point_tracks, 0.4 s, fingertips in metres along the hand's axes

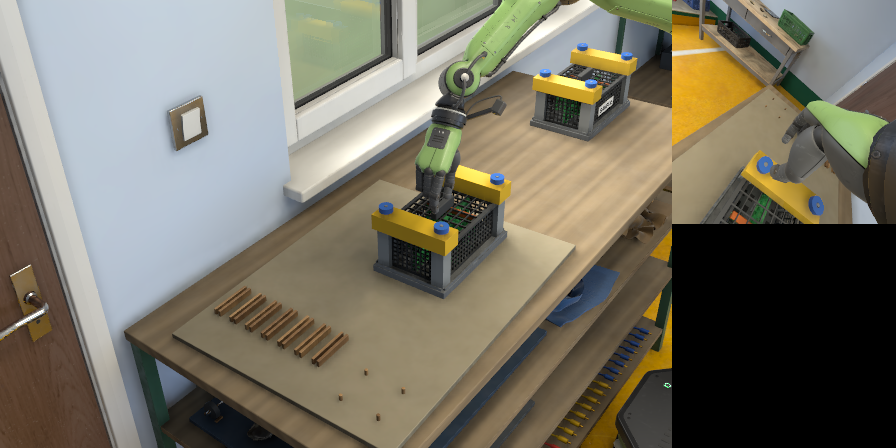R 197 -45 1510, 6 83 56, -51 50 -70, 24, tips 15 19 124, 15 74 125, 7 43 74, -10 40 66. Base. Camera 1037, -6 -83 -55
0: (441.3, 142.2, 1.443)
1: (445.1, 193.2, 1.525)
2: (435.3, 204.6, 1.494)
3 thumb: (0.015, 0.019, 0.124)
4 index: (0.015, 0.074, 0.125)
5 middle: (0.007, 0.043, 0.074)
6 ring: (-0.010, 0.040, 0.066)
base: (0.000, 0.000, 0.000)

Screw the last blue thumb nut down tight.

0: (442.3, 127.1, 1.430)
1: (444.6, 179.2, 1.513)
2: (437.4, 190.9, 1.480)
3 thumb: (0.015, 0.019, 0.125)
